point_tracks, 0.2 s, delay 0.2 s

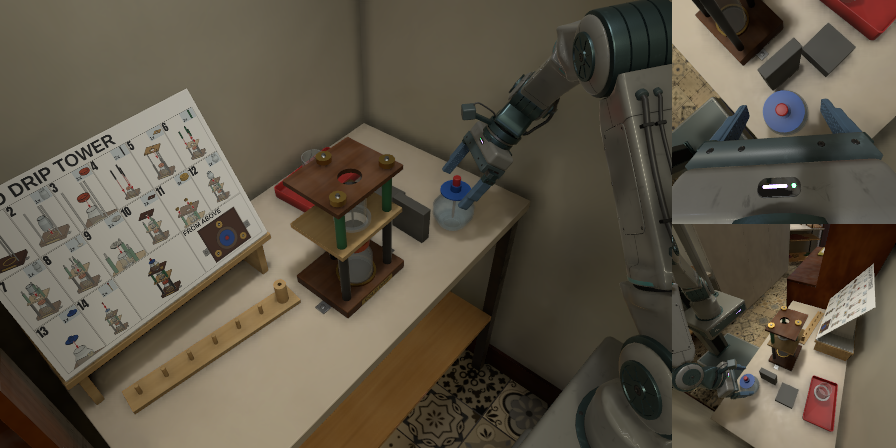R 246 -80 1091, -49 67 56, -13 -69 71, 104. Camera 844, -7 -71 -70
0: (494.8, 138.9, 1.024)
1: (465.3, 204.1, 1.047)
2: (447.6, 165.0, 1.136)

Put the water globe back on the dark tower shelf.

0: (490.7, 161.9, 1.063)
1: (462.2, 224.2, 1.086)
2: (445.6, 185.0, 1.175)
